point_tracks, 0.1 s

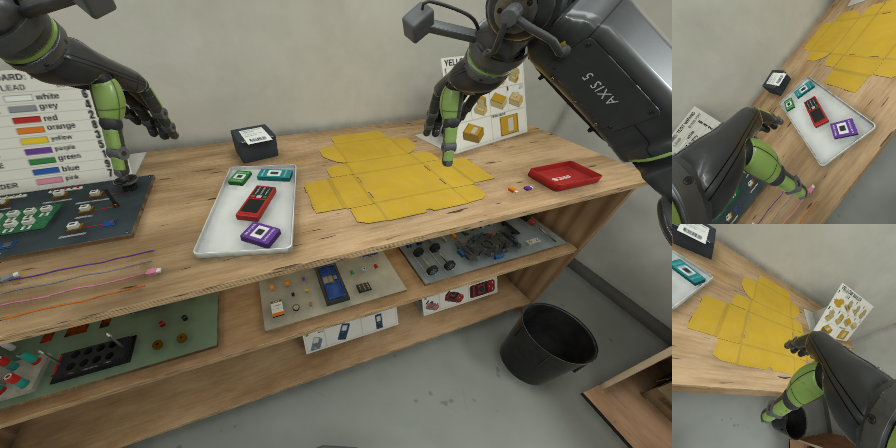R 176 -139 450, 0 76 65, 5 -65 76, 96, tips 15 -12 123, 21 106 124, 4 106 125, -13 107 122, -28 104 102. L -273 -111 379, 0 76 65, -5 65 -76, 96, tips 15 12 123, 21 -106 124, 4 -106 125, -13 -107 122, -28 -104 102. Base. Head 3 41. Camera 408, 0 -76 -65
0: (459.0, 60.8, 0.371)
1: (446.8, 157.6, 0.406)
2: (429.8, 129.1, 0.494)
3: (0.015, -0.012, 0.123)
4: (0.021, 0.106, 0.124)
5: (0.004, 0.106, 0.125)
6: (-0.013, 0.107, 0.122)
7: (-0.028, 0.104, 0.102)
10: (97.5, 47.2, 0.301)
11: (119.9, 165.9, 0.335)
12: (167.8, 130.9, 0.423)
13: (0.015, 0.012, 0.123)
14: (0.021, -0.106, 0.124)
15: (0.004, -0.106, 0.125)
16: (-0.013, -0.107, 0.122)
17: (-0.028, -0.104, 0.102)
base: (0.000, 0.000, 0.000)
head: (0.047, 0.712)

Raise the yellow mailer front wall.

0: (460.7, 61.5, 0.373)
1: (448.2, 157.9, 0.407)
2: (431.0, 129.5, 0.495)
10: (100.7, 46.9, 0.301)
11: (122.5, 165.4, 0.336)
12: (169.9, 130.6, 0.423)
base: (0.009, -0.021, 0.021)
